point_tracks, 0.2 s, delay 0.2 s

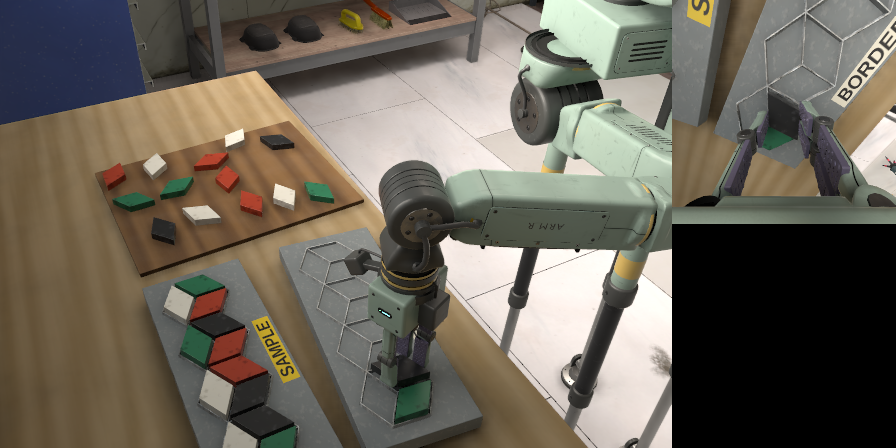R 82 171 818, 0 78 63, 65 -48 59, 37. Camera 712, 0 -78 -63
0: (406.4, 291.5, 0.742)
1: (386.5, 373.8, 0.801)
2: (413.4, 346.3, 0.835)

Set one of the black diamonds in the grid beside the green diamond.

0: (405.8, 296.9, 0.748)
1: (395.0, 369.1, 0.818)
2: (404.3, 359.5, 0.830)
